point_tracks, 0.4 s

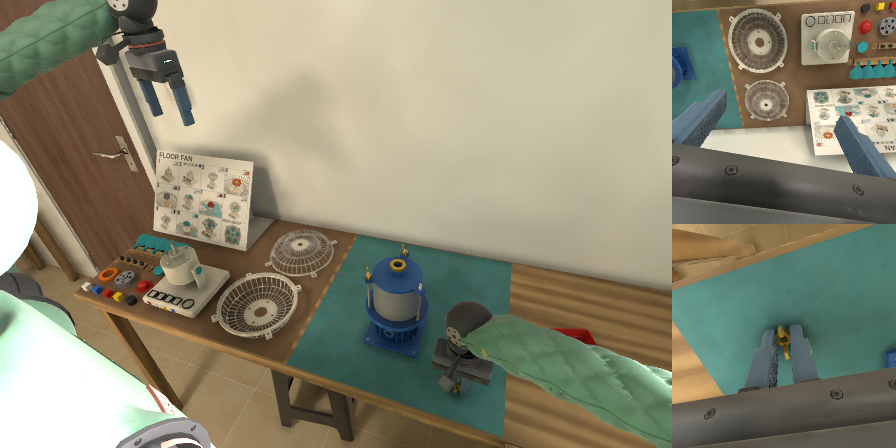R 263 353 798, 8 80 59, -90 -19 39, 14. L -337 -225 752, 8 80 59, -78 -32 54, 110. Base. Camera 1571, -8 -80 -59
0: (462.9, 352.6, 0.727)
1: (464.3, 388.3, 0.791)
2: (448.3, 382.7, 0.804)
10: (147.9, 50.0, 0.681)
11: (154.3, 108.6, 0.787)
12: (188.3, 118.5, 0.717)
base: (0.000, 0.000, 0.000)

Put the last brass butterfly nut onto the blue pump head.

0: (464.6, 338.6, 0.704)
1: (463.9, 375.9, 0.770)
2: (451.2, 371.6, 0.780)
10: (147.9, 50.0, 0.681)
11: (154.4, 108.6, 0.787)
12: (188.3, 118.4, 0.717)
